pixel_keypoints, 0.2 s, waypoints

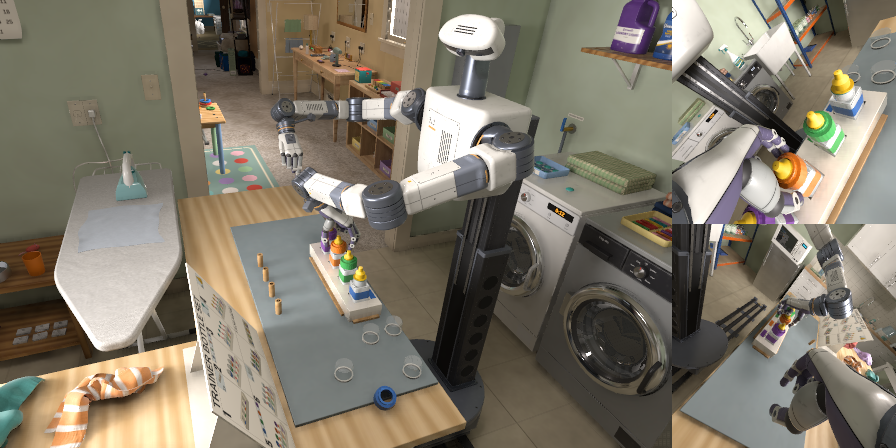R -145 -186 1585, -4 87 50, 35 48 -81, 16, tips 15 25 124, 15 69 126, 6 43 74, -10 40 66, -22 39 59. L 10 63 1375, -4 87 50, -100 -8 5, 58, tips 16 -10 125, 24 -83 125, 6 -83 125, -9 -40 60, -22 -40 55. Base. Camera 866, 4 -86 -50

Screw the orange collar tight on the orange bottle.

R459373499457419497460423502t500500500i500500500m500500500r500500500l500500499 L504478499489532486514524512t500500500i500500500m500499500r499500502l500500501 B500500500
